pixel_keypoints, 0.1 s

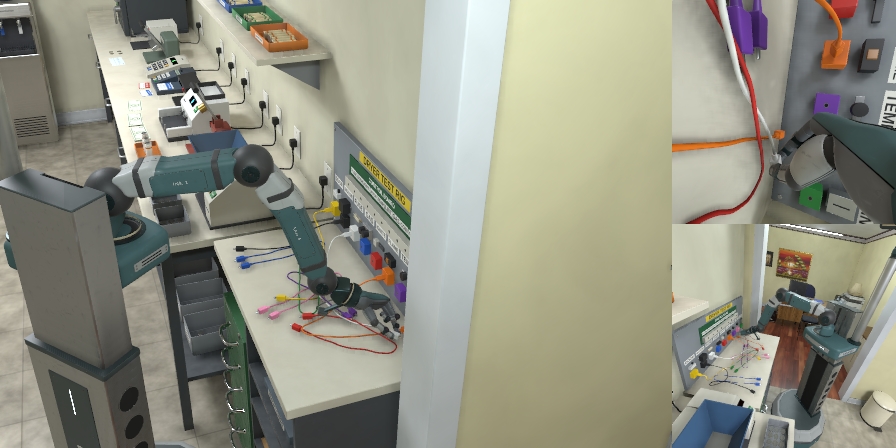R 149 281 1842, 54 83 -13, 69 -36 63, 0, tips 16 37 123, 16 60 126, 7 44 65. Base. Camera 2007, 0 -87 -50

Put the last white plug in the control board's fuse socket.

R522583489545643489548641487t501517494i503478491m500500497 B500500500
